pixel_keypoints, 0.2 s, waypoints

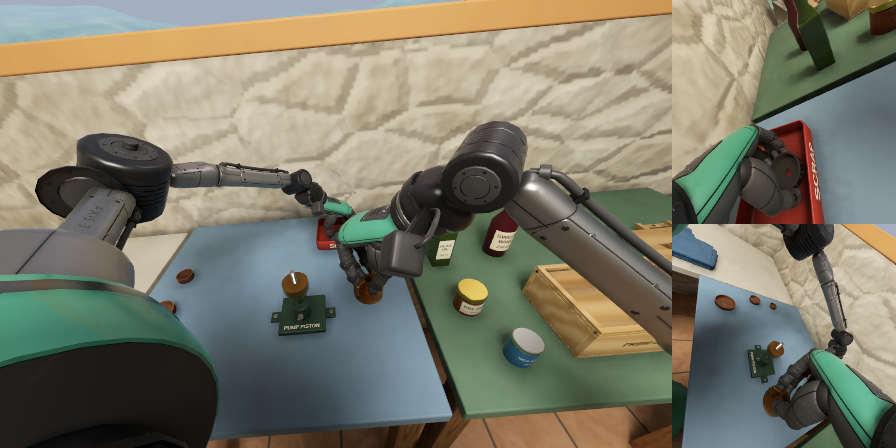R 41 83 353, 8 80 60, -78 -32 53, 9, tips 16 31 124, 21 53 125, 4 58 126, -13 51 122, -28 52 109. L 18 32 729, 8 80 59, -92 28 -27, 48, tips 15 -14 124, 21 -77 125, 4 -78 125, -12 -72 122, -27 -73 109. Base. Camera 1303, -8 -80 -59

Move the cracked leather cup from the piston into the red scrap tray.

R526483498532588506520579492t497518494i499495498m500489494r501499499l500500500 L502465503497519506513511500t501486498i500508499m500505499l500500500 B500500500
